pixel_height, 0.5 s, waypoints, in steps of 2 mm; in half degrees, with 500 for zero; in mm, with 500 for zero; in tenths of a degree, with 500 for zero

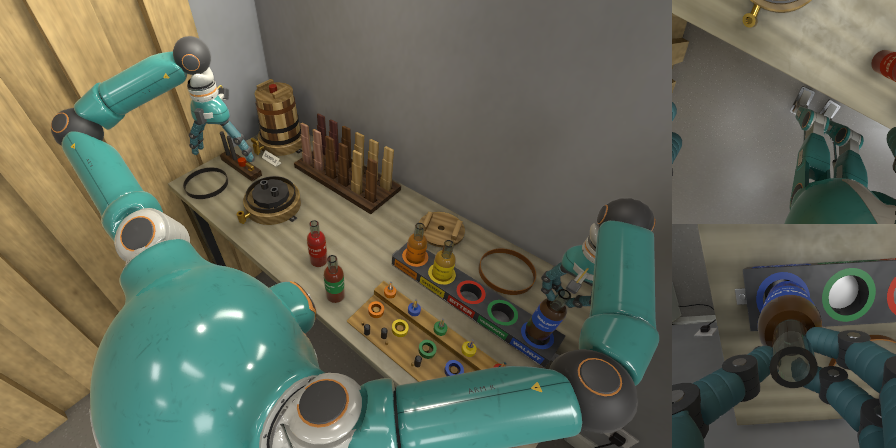R 437 703 439, -2 100 3, -71 -3 70, 11, tips 0 -12 145, 12 21 146, -12 11 146. L -306 554 788, 0 100 0, 94 0 -33, 126, tips 0 75 145, 12 -74 147, -12 -74 147. Base. Camera 1726, -4 72 69, 100 5 0

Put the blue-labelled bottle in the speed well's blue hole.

R564298507497500500489t500520490i500478491m500491496 L221150586 B500500500
